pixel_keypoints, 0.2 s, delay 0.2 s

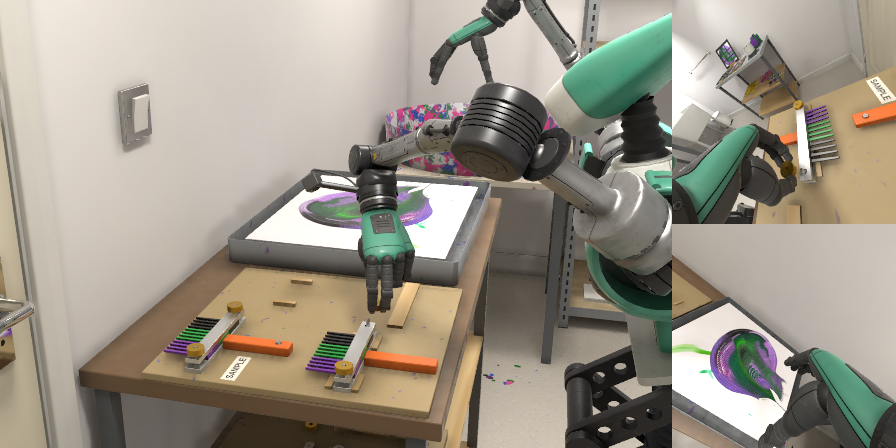R 271 -309 1670, 0 95 32, -96 -8 25, 96, tips 15 -12 123, 21 106 124, 4 106 125, -13 107 122, -28 104 102. L 61 117 1205, 1 95 32, -14 -32 94, 18, tips 16 -30 124, 23 -63 125, 6 -63 125, -10 -43 56, -22 -42 51. Base. Camera 577, 0 -95 -32

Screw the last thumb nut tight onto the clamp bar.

R627198500652285500598283500 L533510503530614497532624509t500490497i499504499m500507497r500500500l500500500 B500500500
